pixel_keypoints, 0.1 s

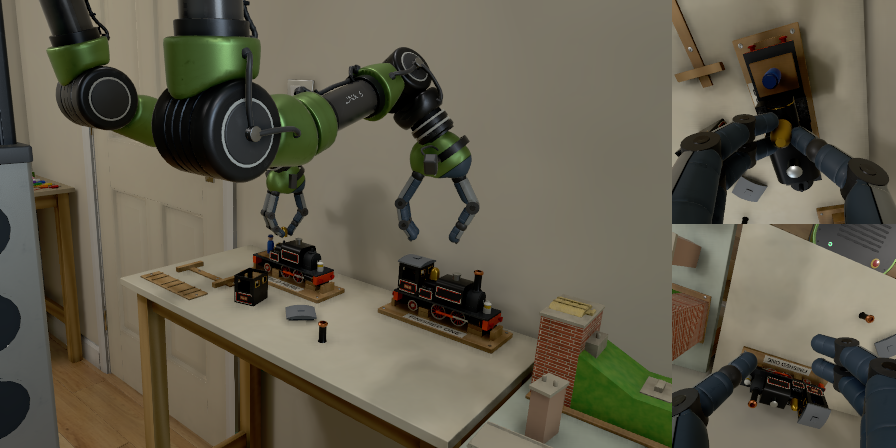R 153 11 844, -4 97 25, -96 -10 25, 46, tips 0 -32 145, 12 31 147, -12 31 147. L -118 12 1242, -5 97 23, 86 -7 50, 9, tips 0 13 145, 12 -13 146, -12 -12 146. Base. Camera 452, 4 -97 -25

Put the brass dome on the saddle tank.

R603394499616512500576506499t500501500i500500500m500500500 L450435502453512500444513504t500495497i500504499m500504499 B500500500
